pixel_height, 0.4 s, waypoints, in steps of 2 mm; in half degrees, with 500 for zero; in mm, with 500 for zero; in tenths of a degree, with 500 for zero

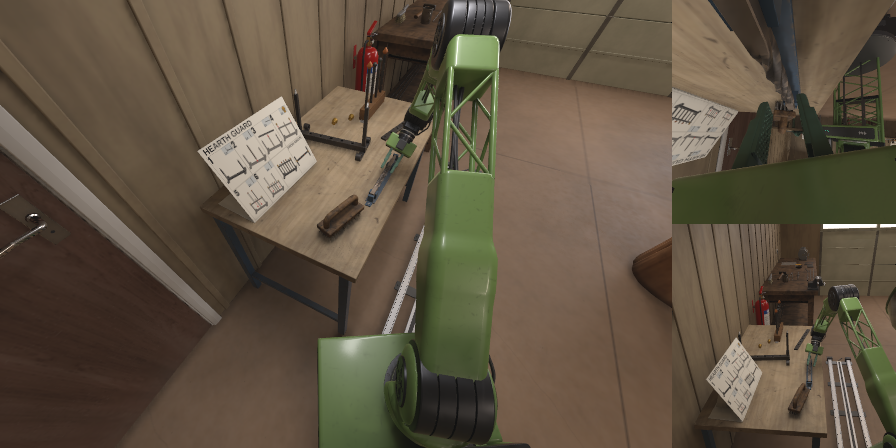R 205 685 823, -49 69 -53, 86 26 -44, 32. Base. Camera 1488, 0 78 62, 100 0 0

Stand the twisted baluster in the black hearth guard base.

R384172397500501499500 B500500500
